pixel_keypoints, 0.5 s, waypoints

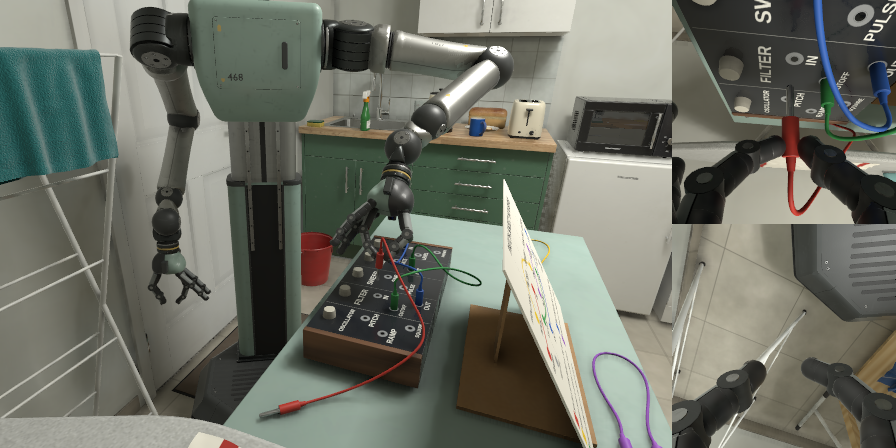R -487 220 1212, -4 97 24, 99 0 17, 25, tips 0 -22 145, 23 102 129, 0 20 147, -23 102 129. L 81 51 777, -25 90 -34, 94 14 -31, 8, tips 0 19 146, 23 -80 143, 0 -6 145, -23 -82 143. Base. Camera 1281, 1 -93 -36

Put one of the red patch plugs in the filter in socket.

R333552499325610499344609500t500500500i500500500m500501500r500500500 L555472516548556517537553514t500493498i500499500m500508496r500501500 B500500500
